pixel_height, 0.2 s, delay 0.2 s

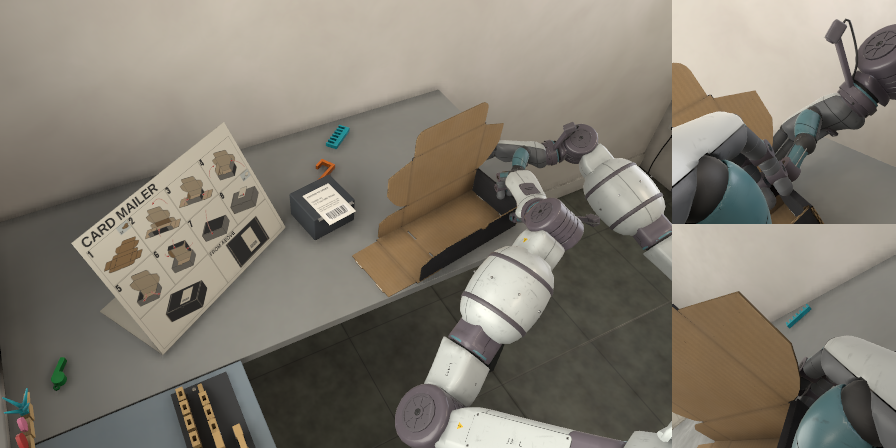R 371 1014 1046, -68 30 -67, -67 12 73, 87, tips 35 5 154, 30 112 155, 6 112 155. L 415 1000 949, -3 91 42, 21 42 -89, 39, tips 21 -29 153, 30 -91 155, 6 -87 154. Base. Camera 1081, 0 75 66, 100 0 0

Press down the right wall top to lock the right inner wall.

R481186042505500503502t459498494i500500500m500499500 L506200091490502495494t499499500i499509500m500505501 B500500500
